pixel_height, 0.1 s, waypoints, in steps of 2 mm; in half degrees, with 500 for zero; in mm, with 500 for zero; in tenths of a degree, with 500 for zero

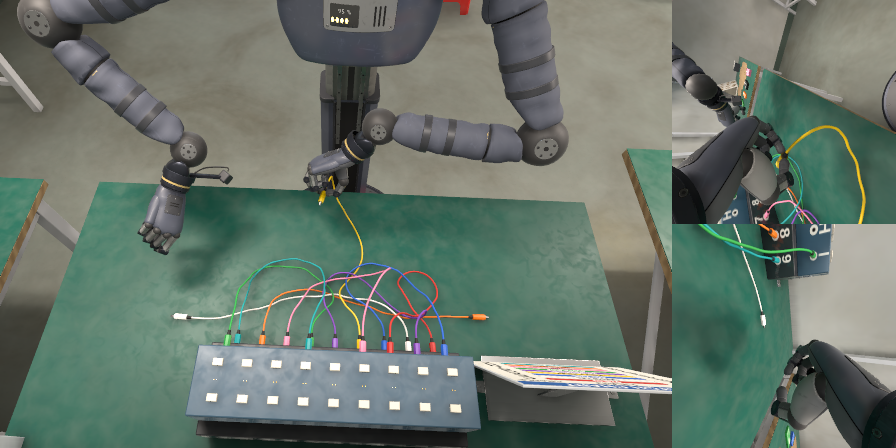R -387 851 431, -67 72 -15, 22 0 -98, 10, tips 18 30 106, 18 64 107, 6 44 74, -10 40 66, -21 39 60. L -15 843 541, -10 87 -49, 96 -4 -28, 2, tips 17 -36 106, 18 -59 107, 6 -46 62, -10 -44 55, -22 -43 50. Base. Camera 1760, 2 87 49, 100 -2 0

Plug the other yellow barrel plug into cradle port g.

R154238454500499500501t501500500i500500500m500500499r500500500l500500500 L300218477490492499498t501490495i502511493m500500501r500500501l500500501 B500500500
